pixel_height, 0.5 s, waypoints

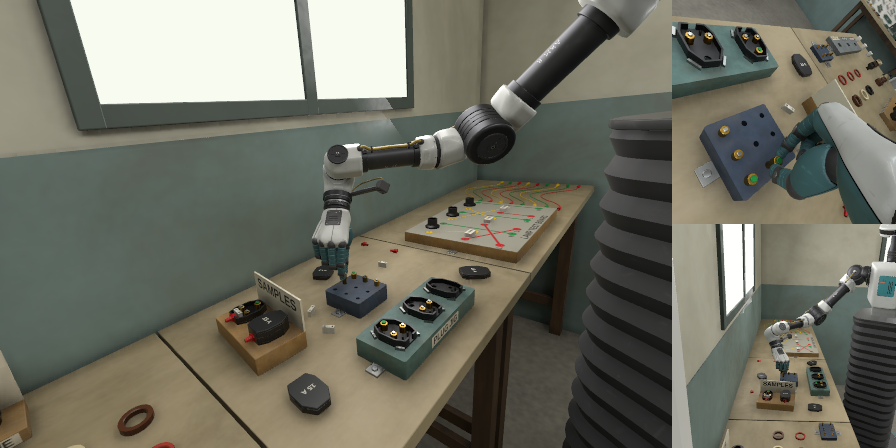R -14 312 643, 0 100 0, -23 0 -97, 1, tips 15 35 124, 16 57 125, 6 44 69, -10 40 61, -21 39 55. Base. Camera 375, -3 30 95, 100 9 0

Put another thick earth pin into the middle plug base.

R371264102500500500499t501511497i501489496m500500495r500501496l500501496 B500500500
